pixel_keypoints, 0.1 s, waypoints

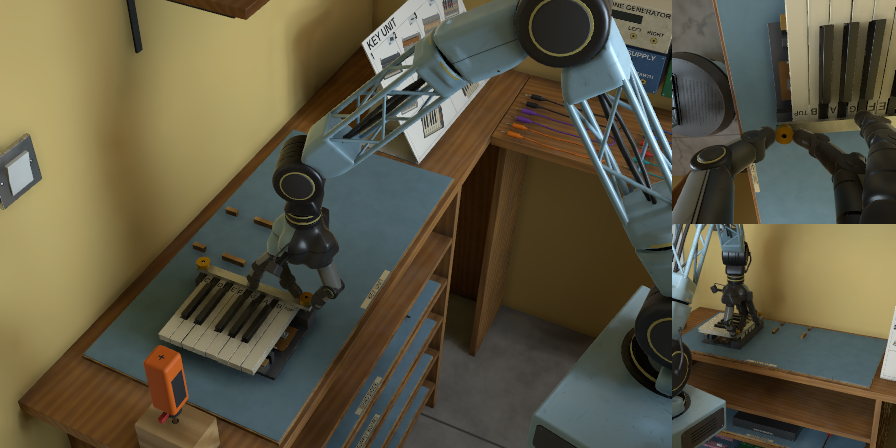R -52 121 1568, 0 74 67, -83 -37 41, 20, tips 0 -23 175, 30 95 176, 0 21 178, -30 101 175. Camera 1223, 0 -75 -67

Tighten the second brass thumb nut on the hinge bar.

R467528498470610498467594499t500507498i500500500m500489496r500506496
